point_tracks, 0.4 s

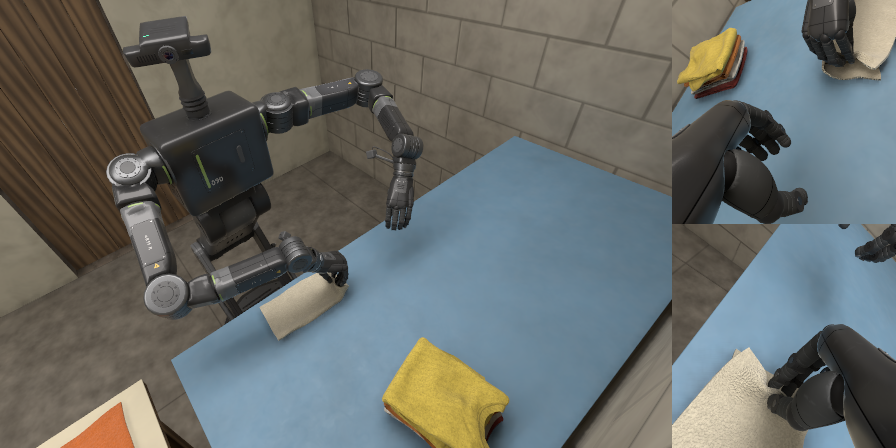R -8 162 1102, 9 72 69, 82 -45 36, 1, tips 15 35 125, 22 51 126, 5 52 126, -13 47 122, -28 49 109. L 172 -17 1129, 0 71 70, 21 -69 69, 46, tips 15 -16 124, 21 -77 125, 4 -78 125, -13 -77 122, -27 -80 109. Base. Camera 1712, -9 -72 -69
0: (328.0, 250.1, 1.019)
1: (329.3, 278.3, 1.098)
2: (335.1, 274.8, 1.106)
3: (0.015, 0.035, 0.125)
4: (0.022, 0.051, 0.126)
5: (0.005, 0.052, 0.126)
6: (-0.013, 0.047, 0.122)
7: (-0.028, 0.049, 0.109)
10: (394.8, 187.5, 1.045)
11: (391.6, 210.6, 1.152)
12: (389.3, 225.1, 1.106)
13: (0.015, -0.016, 0.124)
14: (0.021, -0.077, 0.125)
15: (0.004, -0.078, 0.125)
16: (-0.013, -0.077, 0.122)
17: (-0.027, -0.080, 0.109)
base: (0.000, 0.000, 0.000)

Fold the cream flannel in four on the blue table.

0: (320.3, 247.2, 0.992)
1: (324.1, 275.3, 1.074)
2: (329.6, 271.7, 1.080)
3: (0.017, 0.052, 0.119)
4: (0.020, 0.040, 0.122)
5: (0.005, 0.046, 0.123)
10: (394.7, 187.5, 1.044)
11: (391.5, 210.6, 1.152)
12: (389.3, 225.0, 1.106)
13: (0.015, -0.016, 0.125)
17: (-0.028, -0.080, 0.109)
